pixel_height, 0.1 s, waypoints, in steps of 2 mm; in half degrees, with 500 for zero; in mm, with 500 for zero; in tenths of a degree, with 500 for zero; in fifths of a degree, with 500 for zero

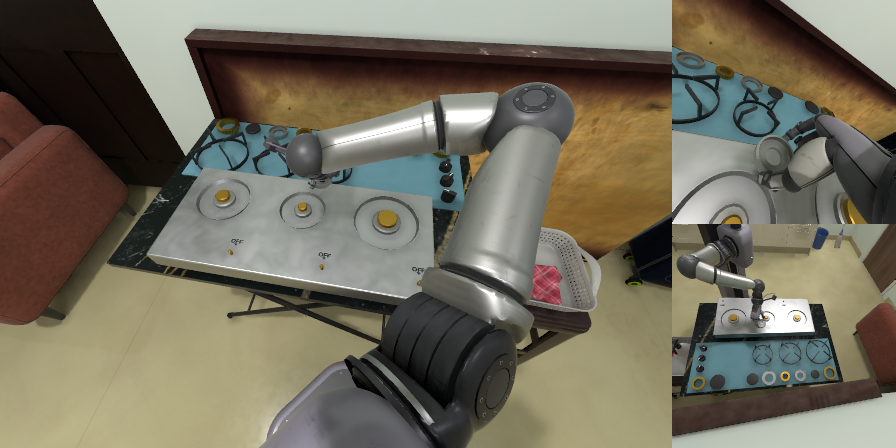R -34 451 450, -22 96 19, 63 -1 78, 32, tips 13 8 105, 12 68 105, 5 38 53, -9 36 47. Base. Head -40 55. Camera 1293, 0 82 57, 100 0 0

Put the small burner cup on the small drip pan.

R302195420499501500485t501520497i502480496m500500501r501499501 B501500500 E501500
